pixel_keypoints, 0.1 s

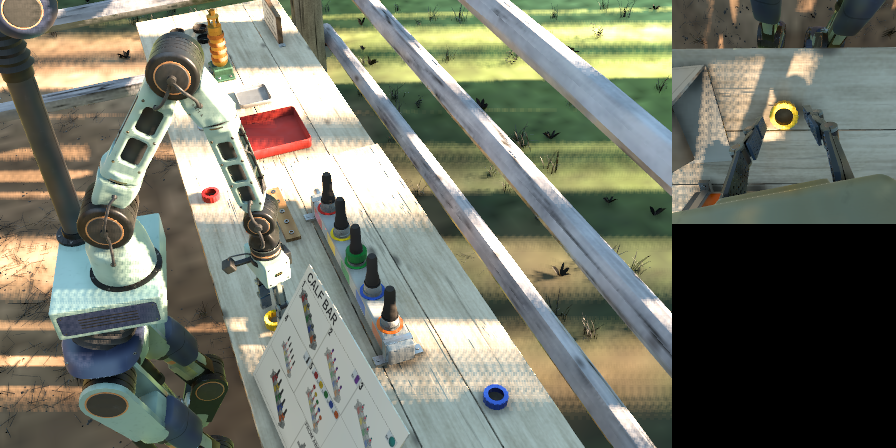R -139 193 1659, 4 76 65, -55 -53 65, 66. Base. Camera 1268, -5 -75 -65

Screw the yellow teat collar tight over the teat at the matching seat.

R432576504447650504429615504
